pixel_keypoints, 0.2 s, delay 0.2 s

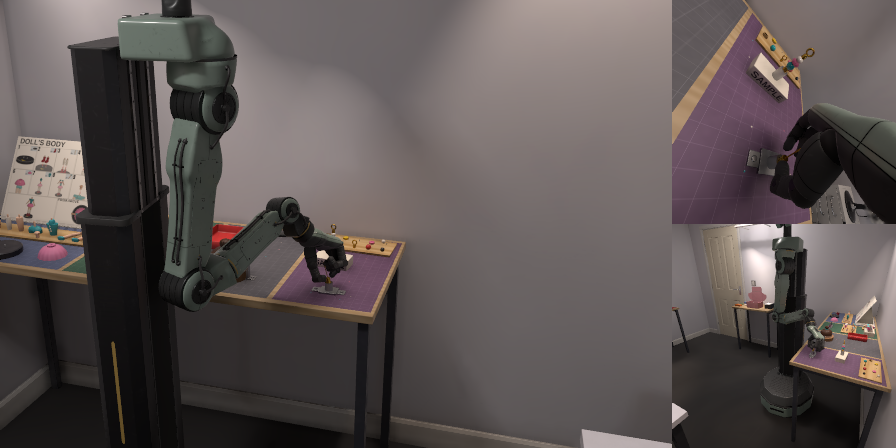R -18 156 1902, 25 96 13, 62 -26 74, 9, tips 22 36 129, 24 77 131, 8 52 90, -13 48 80. Base. Camera 1637, 2 -94 -35

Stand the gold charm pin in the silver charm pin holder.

R482521500490584502495581498t500505500i501491500m500500500r500500500 B500500500
